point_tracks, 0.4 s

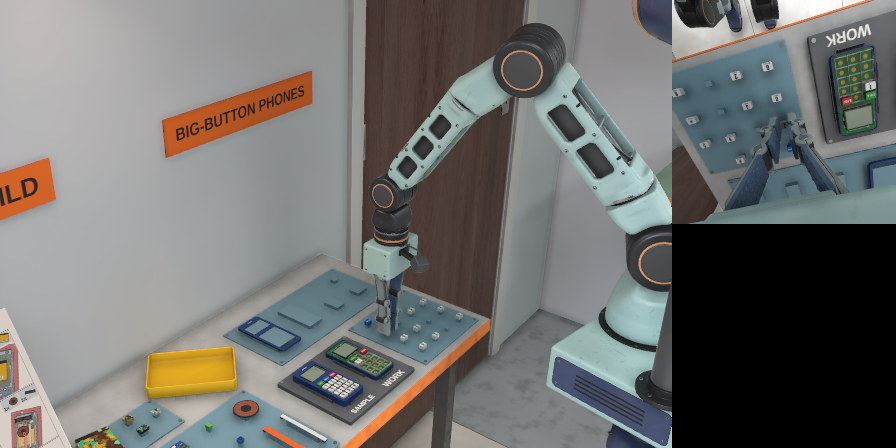R 100 190 1566, 0 90 44, -62 34 -70, 12. Base. Camera 898, 0 -90 -44
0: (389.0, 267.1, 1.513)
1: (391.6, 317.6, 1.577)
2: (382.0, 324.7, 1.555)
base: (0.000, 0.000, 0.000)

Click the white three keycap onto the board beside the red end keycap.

0: (389.1, 261.2, 1.506)
1: (390.0, 313.5, 1.566)
2: (384.0, 318.0, 1.552)
